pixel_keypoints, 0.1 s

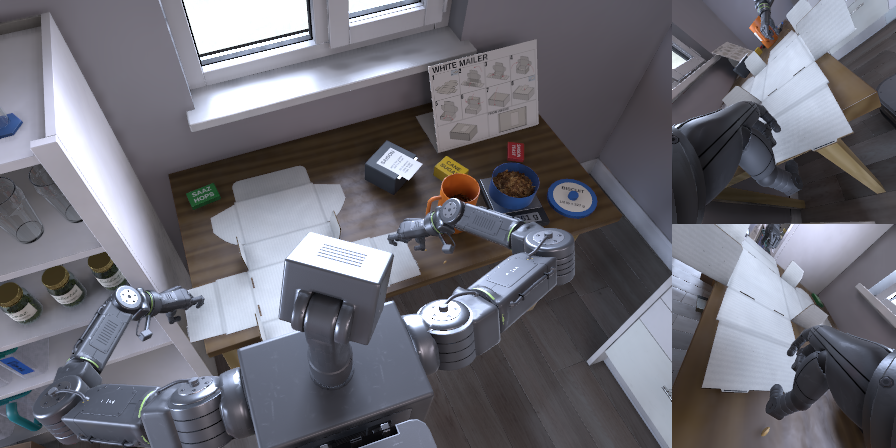R 189 65 1449, -9 56 83, -98 -21 3, 29, tips 12 11 91, 13 68 91, 6 36 62, -9 33 55, -18 33 50. L -381 233 1379, 14 51 85, -83 52 -18, 29, tips 13 -11 90, 13 -68 91, 5 -36 62, -8 -34 56, -18 -33 50. Base. Camera 1261, -3 -57 -82

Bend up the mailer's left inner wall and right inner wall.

R578501514576540513562534513t500500500i500500500m500500500r500500500l500500500 L336606501346640501362625501t500500500i500500500m500500501l500500500 B500500500
